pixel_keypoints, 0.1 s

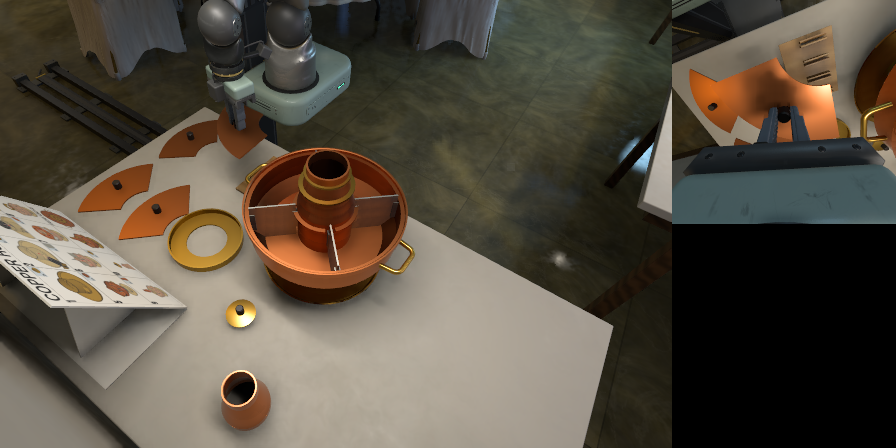R -227 -235 903, -6 61 79, 67 61 -42, 17. Base. Camera 1456, 6 -61 -79

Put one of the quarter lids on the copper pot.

R399262452403335452411340463 B500500500
